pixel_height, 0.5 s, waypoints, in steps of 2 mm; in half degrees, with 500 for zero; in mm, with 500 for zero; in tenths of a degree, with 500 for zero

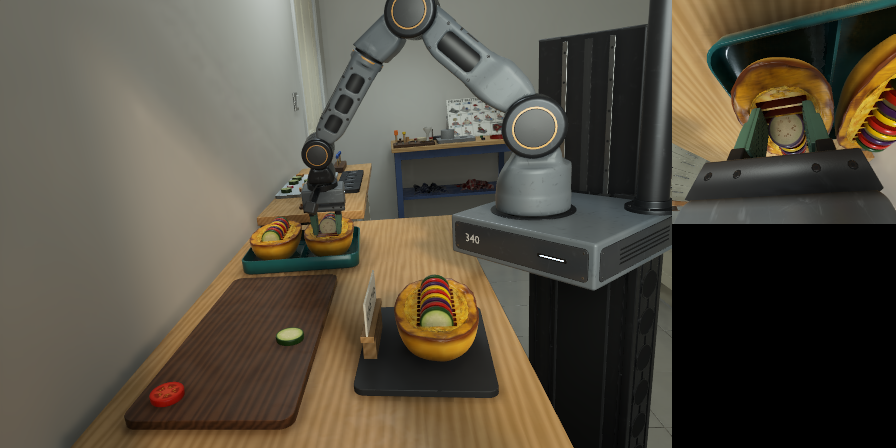R -52 321 1131, 0 99 17, -100 -1 7, 44. Base. Camera 1253, -3 27 96, 100 10 0

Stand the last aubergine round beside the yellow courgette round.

R326227464481500501508 B500500500
